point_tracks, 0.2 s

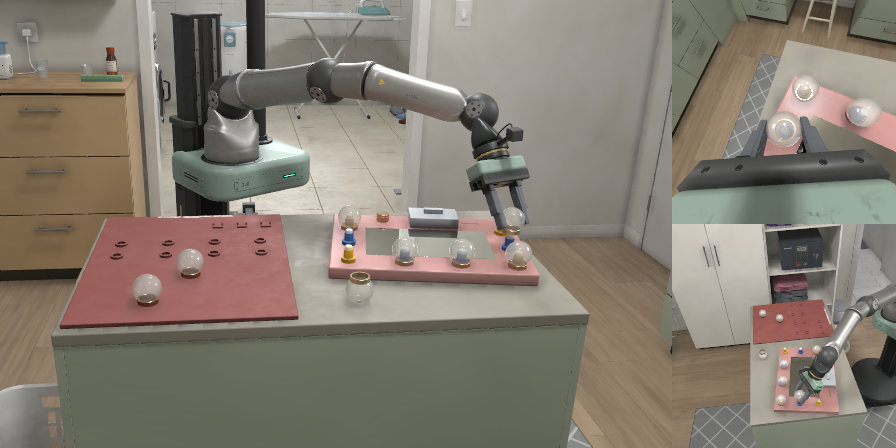R 337 -6 1397, 25 95 -18, -88 15 -45, 45. Base. Camera 563, 3 -94 -35
0: (493.1, 160.9, 1.419)
1: (524.4, 217.2, 1.412)
2: (498.1, 222.2, 1.383)
base: (0.000, 0.000, 0.000)

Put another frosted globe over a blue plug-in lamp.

0: (492.9, 162.4, 1.420)
1: (521.8, 219.1, 1.411)
2: (500.4, 223.2, 1.386)
